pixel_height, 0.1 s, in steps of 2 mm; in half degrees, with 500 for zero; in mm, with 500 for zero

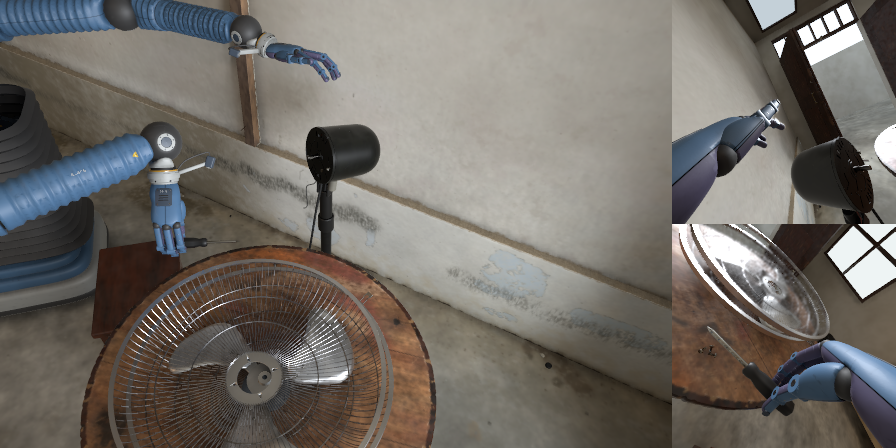R -323 843 721, -2 100 2, 11 2 -99, 22, tips 15 24 145, 22 60 143, 6 61 142, -11 59 137. L -56 677 1114, 43 72 -54, -79 59 17, 0, tips 62 -120 84, 33 -128 136, -18 -139 134, -20 -125 135. Camera 1616, 3 73 68, 100 -5 0

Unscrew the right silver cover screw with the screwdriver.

R180260364498506499485t502529498i499483494m500491496r500498500 L302091470500500500501t500499500i500500500m498503501r502498499
